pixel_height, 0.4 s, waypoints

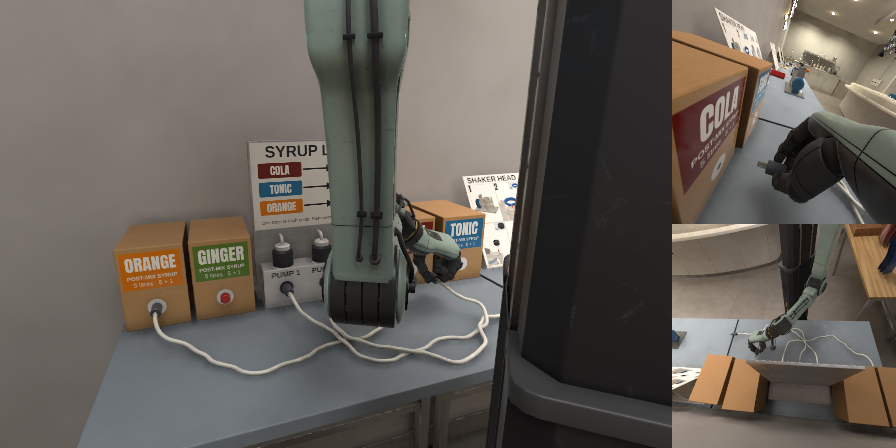R 241 371 878, 11 94 31, 98 -14 10, 13, tips 19 41 148, 30 73 150, 9 72 149, -13 52 67. Base. Camera 438, 0 26 97, 100 1 0

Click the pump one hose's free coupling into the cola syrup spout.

R426276060500491499487t502521493i499488496m499489496r500499500 B500500500
